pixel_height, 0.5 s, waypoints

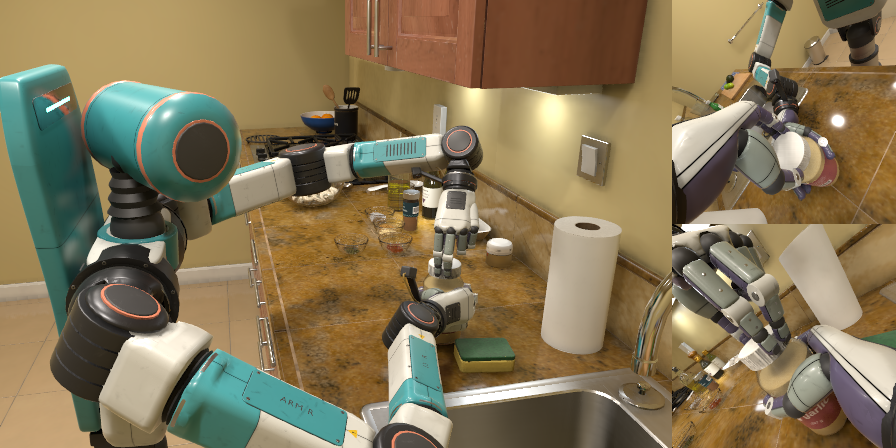R 199 500 1004, -9 23 97, 100 0 10, 59, tips 15 10 122, 21 88 122, 4 80 122, -13 83 119, -28 88 105. L 197 432 981, 0 100 0, 25 0 97, 51, tips 15 -13 123, 24 -79 123, 7 -80 123, -8 -29 64, -17 -31 57. Camera 587, 0 34 94, 100 1 0

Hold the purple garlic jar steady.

R441289087501501501486t498535492i500478500m500496499r501491500l501494502 L444262154500500501508t500505500i500495500m500495500r500500500l500500500
